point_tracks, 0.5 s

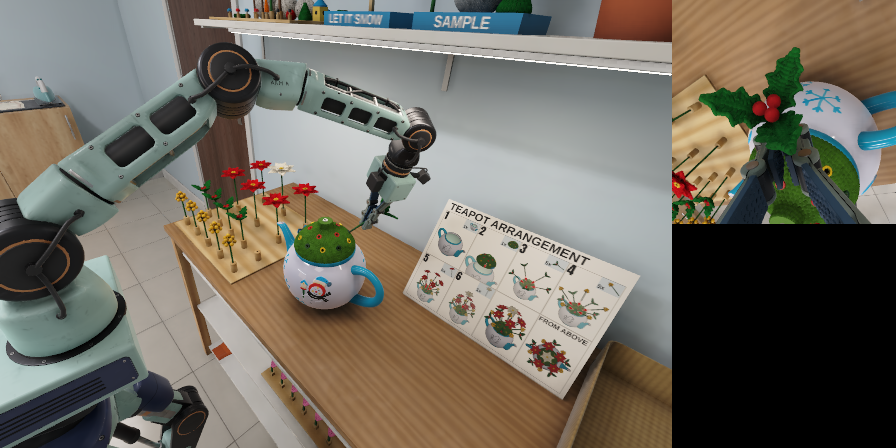R 81 -7 829, -27 64 72, 43 75 -50, 3. Base. Camera 666, 4 -84 -53
0: (383.9, 187.3, 0.743)
1: (364.2, 217.2, 0.835)
2: (368.3, 223.7, 0.824)
base: (0.000, 0.000, 0.000)

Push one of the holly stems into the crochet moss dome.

0: (378.4, 190.9, 0.745)
1: (359.5, 220.8, 0.836)
2: (363.1, 226.6, 0.826)
